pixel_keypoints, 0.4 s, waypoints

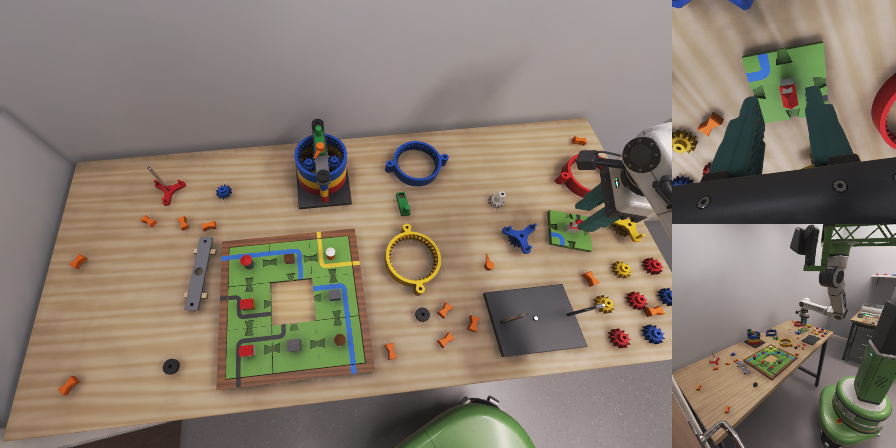R 480 -17 633, 0 42 91, 20 -89 42, 35. Base. Head -30 65. Camera 645, 0 -42 -91

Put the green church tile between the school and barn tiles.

R798445529749511526746473524 B500500500 E500499
